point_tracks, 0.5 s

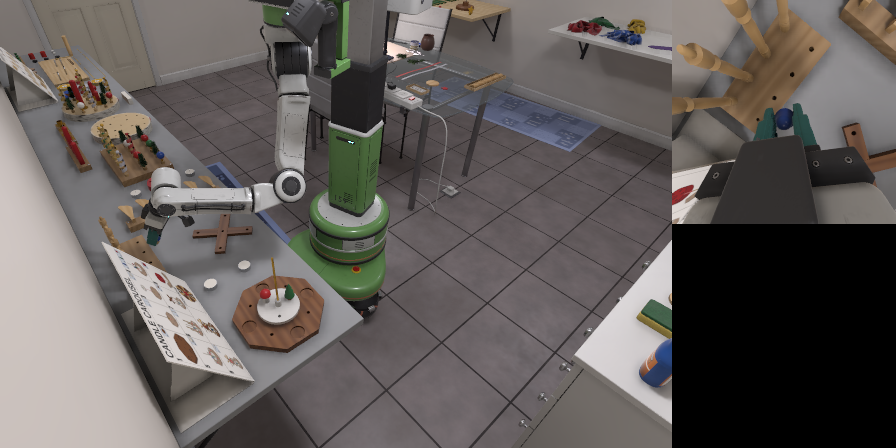R -562 41 1237, -42 67 61, 5 -65 75, 26. Base. Camera 1718, 1 -75 -66
0: (159.5, 209.5, 1.164)
1: (150.5, 241.5, 1.219)
2: (156.2, 231.3, 1.254)
base: (0.000, 0.000, 0.000)

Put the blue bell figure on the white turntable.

0: (183.3, 225.0, 1.058)
1: (176.1, 251.5, 1.137)
2: (180.7, 246.8, 1.151)
